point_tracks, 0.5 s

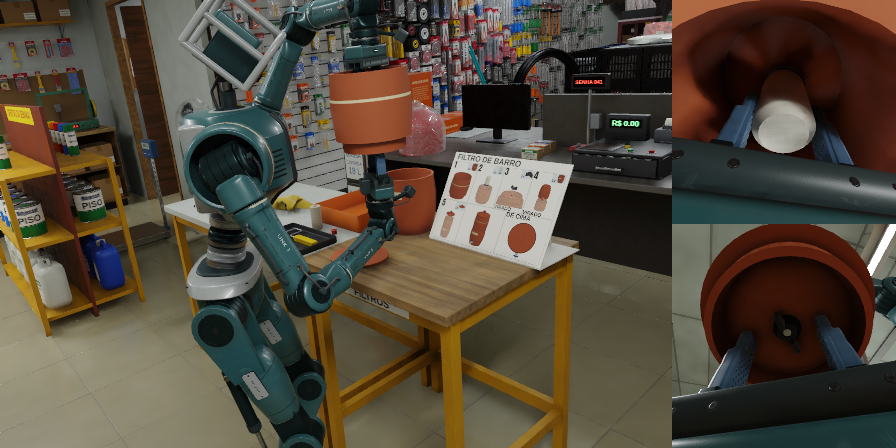R 92 -187 1286, -11 -95 -30, -18 -28 94, 64. L 80 -288 1256, 11 95 31, -55 32 -77, 53. Base. Camera 643, -11 -94 -31
0: (378.3, 192.9, 1.322)
1: (378.4, 146.7, 1.246)
2: (369.5, 141.6, 1.325)
10: (364.7, 44.3, 1.219)
11: (361.4, 100.9, 1.227)
12: (377.3, 96.5, 1.284)
base: (0.000, 0.000, 0.000)

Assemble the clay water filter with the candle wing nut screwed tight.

0: (377.9, 192.6, 1.323)
1: (359.7, 147.4, 1.263)
2: (386.3, 140.4, 1.309)
10: (363.8, 41.5, 1.217)
11: (376.6, 96.1, 1.227)
12: (361.0, 95.8, 1.280)
